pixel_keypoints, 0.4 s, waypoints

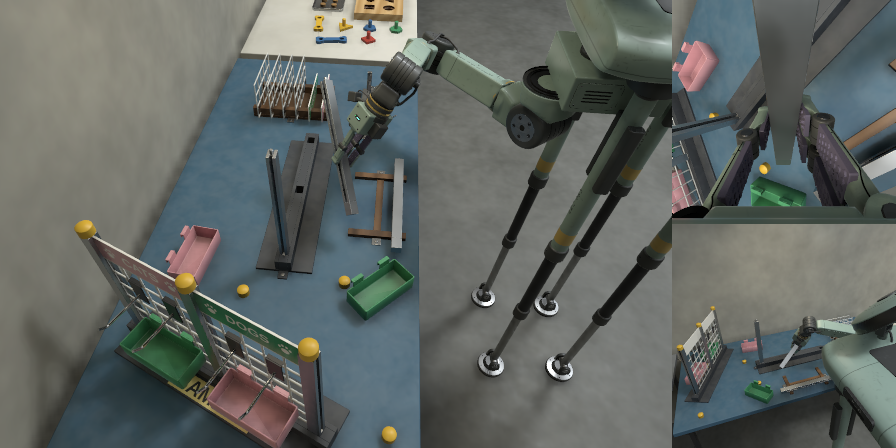R 18 -165 1138, -50 63 59, 70 -11 71, 26. Base. Camera 931, 0 -66 -75

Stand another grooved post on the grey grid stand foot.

R525345503487388505490385491 B500500500
